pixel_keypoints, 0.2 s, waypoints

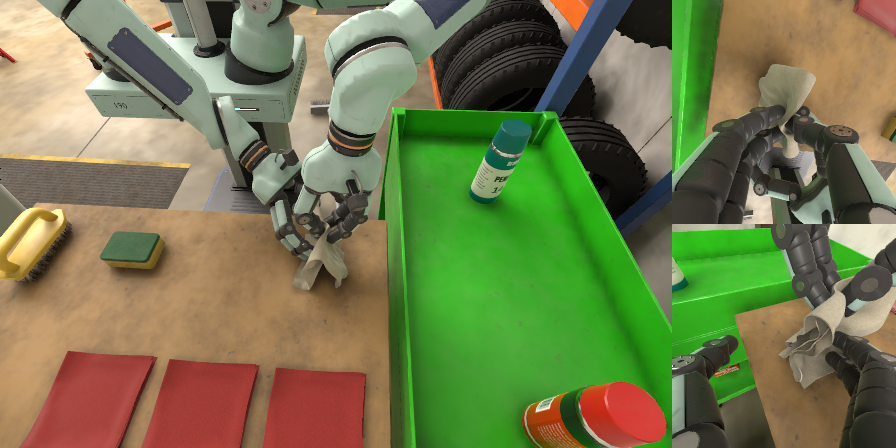R -15 4 643, 71 69 17, -53 68 -51, 120, tips 0 -73 176, 15 70 178, -15 70 179. L -17 6 555, -19 64 75, -94 11 -33, 0, tips 0 11 178, 15 -7 179, -15 -7 179. Camera 1345, -2 -60 -80

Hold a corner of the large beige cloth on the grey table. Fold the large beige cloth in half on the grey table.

R432439500495467502454542499t500501500i500500500m500501499 L487429504471506506482505505t500487494i500510496m500510495
